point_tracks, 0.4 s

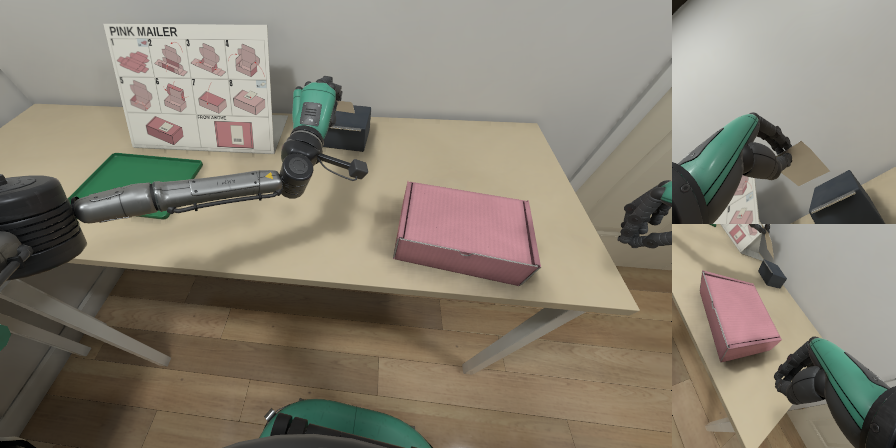R 448 20 428, -1 55 83, -41 -76 50, 0, tips 14 41 124, 21 51 126, 4 51 125, -13 51 122, -28 53 109. L -5 -252 588, 21 -43 88, -7 89 46, 0, tips 15 -44 123, 23 -55 125, 6 -55 124, -10 -42 56, -22 -42 51. Base. Head 12 45. Camera 1286, -3 -61 -79
0: (725.6, 183.0, 0.328)
1: (639.4, 241.8, 0.423)
2: (627.0, 231.3, 0.433)
3: (0.014, 0.041, 0.124)
4: (0.021, 0.051, 0.126)
5: (0.004, 0.051, 0.125)
6: (-0.013, 0.051, 0.122)
7: (-0.028, 0.053, 0.109)
10: (317.3, 105.3, 0.483)
11: (332.4, 106.2, 0.593)
12: (333.1, 95.8, 0.583)
13: (0.015, -0.044, 0.123)
14: (0.023, -0.055, 0.125)
15: (0.006, -0.055, 0.124)
16: (-0.010, -0.042, 0.056)
17: (-0.022, -0.042, 0.051)
base: (0.000, 0.000, 0.000)
head: (0.208, 0.787)

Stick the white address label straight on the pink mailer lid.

0: (707.9, 174.1, 0.336)
1: (628.5, 234.3, 0.430)
2: (615.8, 224.6, 0.440)
3: (0.015, 0.044, 0.123)
4: (0.022, 0.048, 0.124)
10: (333.7, 114.4, 0.466)
11: (346.6, 113.8, 0.575)
12: (347.6, 102.9, 0.566)
13: (0.016, -0.052, 0.119)
14: (0.022, -0.048, 0.123)
15: (0.006, -0.051, 0.122)
16: (-0.011, -0.042, 0.057)
17: (-0.021, -0.042, 0.050)
